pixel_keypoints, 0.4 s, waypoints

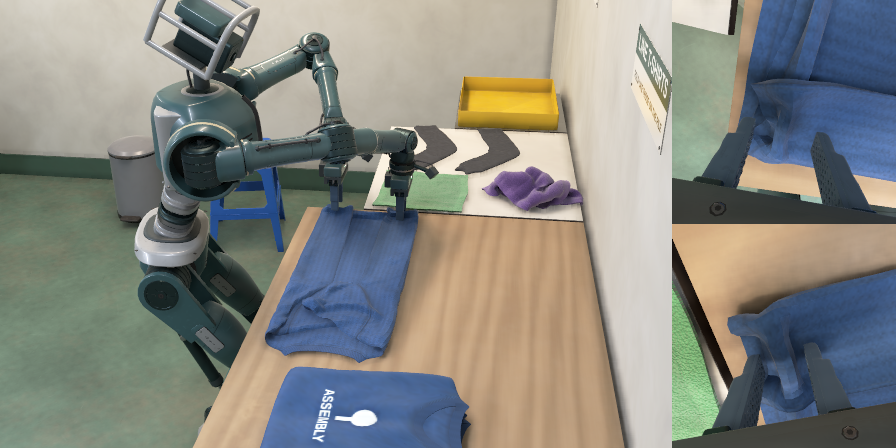R 177 -32 2264, 1 89 46, -20 45 -87, 35. L 2 -61 2289, 2 91 42, -18 42 -89, 49. Base. Camera 1836, -2 -89 -46

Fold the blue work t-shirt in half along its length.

R565420505565475504561489500 L501408508500476507503464504 B500500500
